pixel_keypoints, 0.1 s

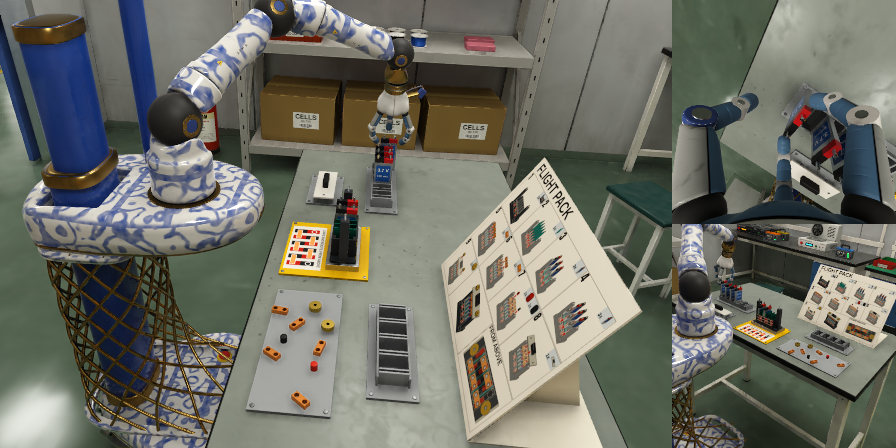R 153 -254 1469, -3 68 73, -6 73 -68, 66, tips 0 -41 147, 35 20 147, -35 20 147. Base. Camera 658, 4 -85 -53

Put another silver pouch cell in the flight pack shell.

R556315501552353503552383499t500500500i501500500m499500500 B500500500
